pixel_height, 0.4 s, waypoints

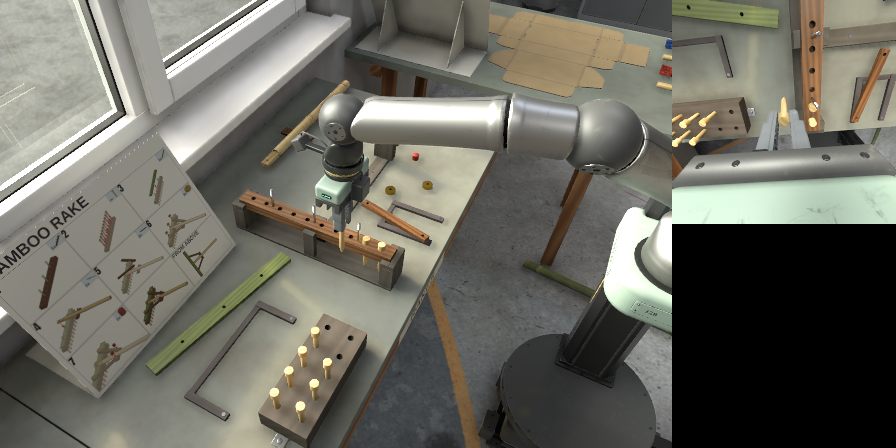R 11 693 677, 0 100 0, 48 1 88, 14. Camera 878, 0 72 69, 100 0 0

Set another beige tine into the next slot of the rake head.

R350203179500499500486
